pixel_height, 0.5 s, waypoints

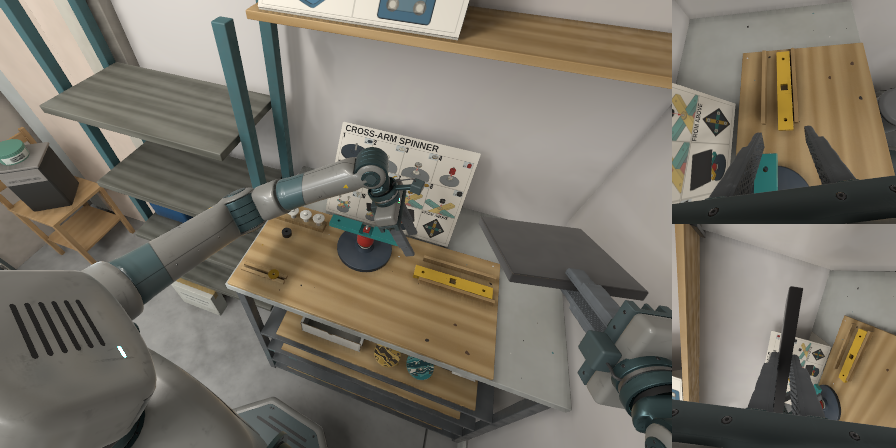R 379 448 253, 17 37 91, -6 93 -37, 16. L 207 693 514, 47 87 -11, -25 2 -97, 60. Camera 851, 1 77 64, 100 -2 0

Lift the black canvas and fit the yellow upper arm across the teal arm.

R573282404501500500484 L419260075502510513500
